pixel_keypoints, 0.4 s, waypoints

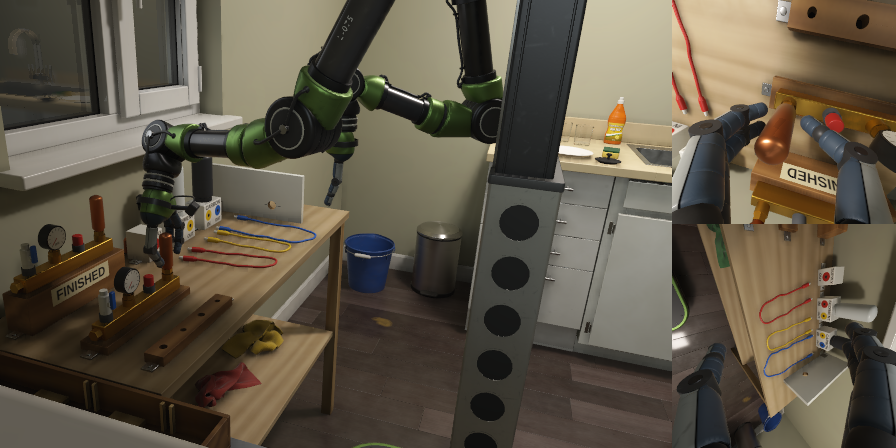R -69 -107 1270, -62 66 43, -72 -69 2, 126, tips 0 -75 146, 12 74 147, -12 74 147. L -360 62 1165, -1 87 50, -22 48 -85, 36, tips 0 27 146, 12 -26 146, -12 -27 147. Base. Camera 1377, 5 -94 -34

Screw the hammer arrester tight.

R501374500i500500500m500500500 L335467507339550510326534492t500499500i500499500m500499499 B500500500
